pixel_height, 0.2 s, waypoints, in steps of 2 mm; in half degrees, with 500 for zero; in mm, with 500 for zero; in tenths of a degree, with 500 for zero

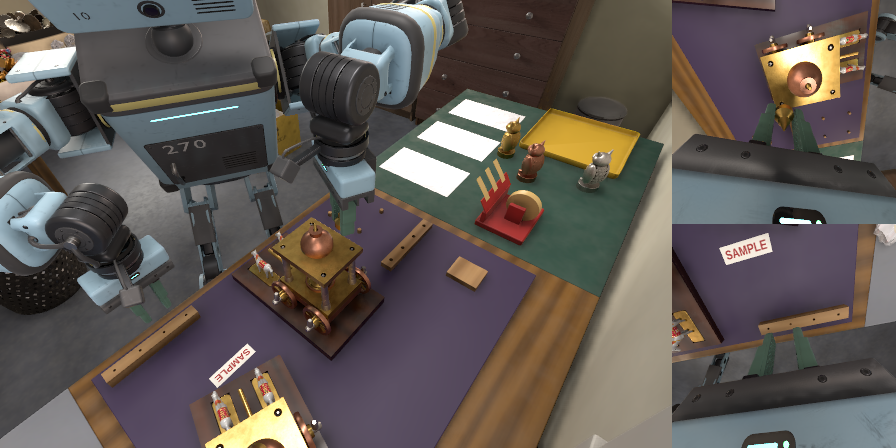R -322 516 335, 1 100 1, -65 2 -76, 26. L -2 387 402, 0 100 0, -37 0 93, 24. Base. Camera 1399, -2 70 71, 100 3 0

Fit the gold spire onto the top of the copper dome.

R153306442500500500500 L319212511500505500476 B500500500
